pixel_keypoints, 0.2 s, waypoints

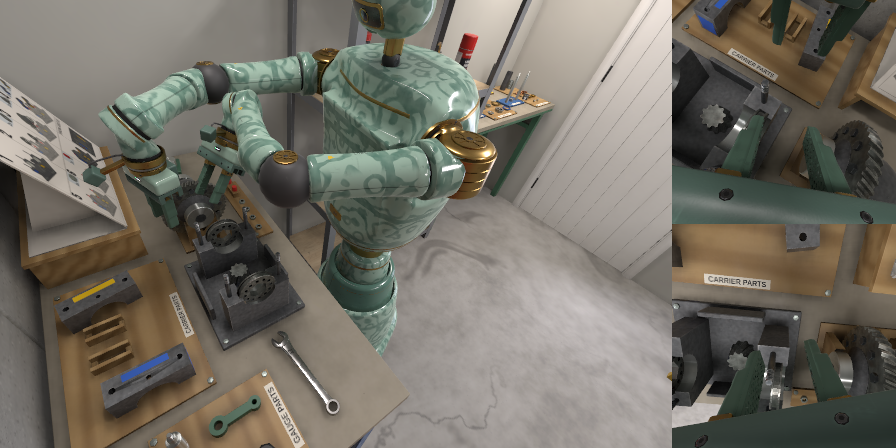R -361 -17 668, -11 73 67, -81 -46 37, 40. L -299 -71 736, -44 89 15, -81 -46 36, 40. Base. Camera 1501, 11 -72 -68

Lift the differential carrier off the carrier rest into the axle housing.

R313415501338496500321477500 L392383501 B506510444
